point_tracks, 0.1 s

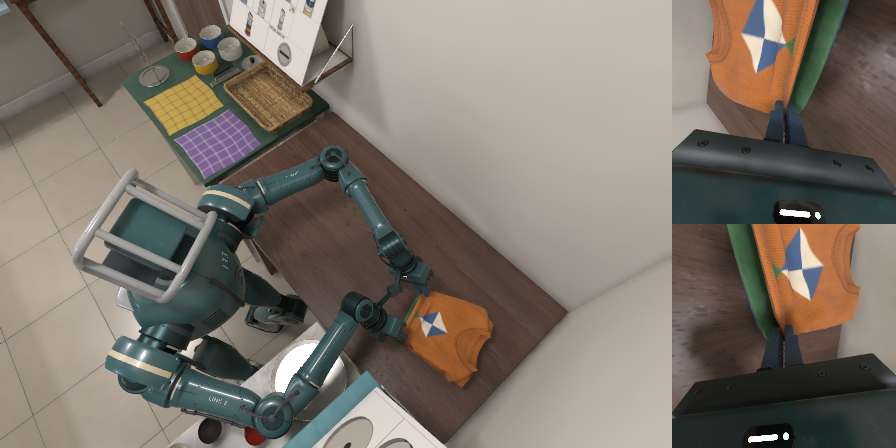R 181 307 1041, 62 51 59, 66 7 -75, 5. L 257 197 1100, 53 67 52, -66 -7 75, 4. Base. Camera 1143, -5 -48 -88
0: (376.4, 318.8, 0.970)
1: (397.2, 333.4, 1.050)
2: (404.3, 336.1, 1.031)
10: (405.9, 265.5, 1.037)
11: (420.1, 289.8, 1.109)
12: (427.1, 291.5, 1.091)
base: (0.000, 0.000, 0.000)

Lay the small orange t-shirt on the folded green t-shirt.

0: (375.3, 318.5, 0.975)
1: (396.3, 333.2, 1.054)
2: (402.0, 335.3, 1.039)
10: (404.3, 265.5, 1.042)
11: (418.7, 289.8, 1.114)
12: (424.5, 291.2, 1.099)
